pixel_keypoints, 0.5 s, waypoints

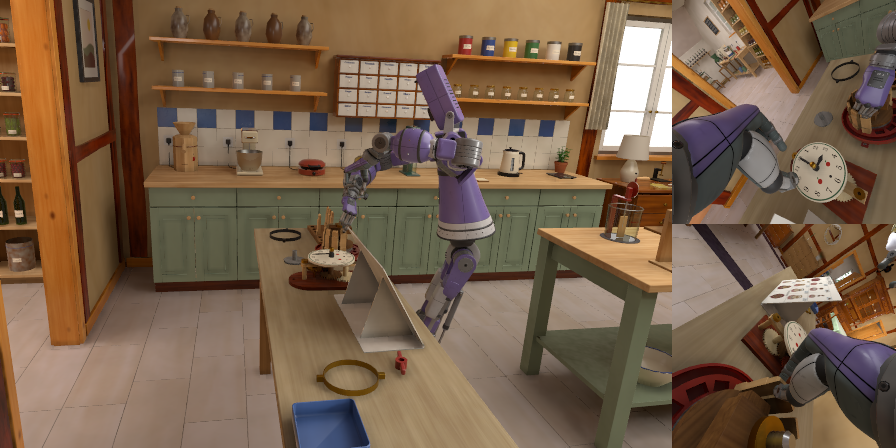R 34 23 2212, -38 92 14, 18 22 -96, 0, tips 15 38 124, 16 57 125, 7 45 63, -10 43 56. L 70 -120 1912, -4 96 28, 91 15 -39, 21, tips 15 -22 124, 15 -72 125, 6 -43 74, -10 -40 66. Base. Camera 779, 5 -96 -27

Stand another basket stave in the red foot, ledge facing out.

R517470501t502511496i502489496m500500500r500499500 L519403500524452499512449501t500500500i500500500m500500500r500500499
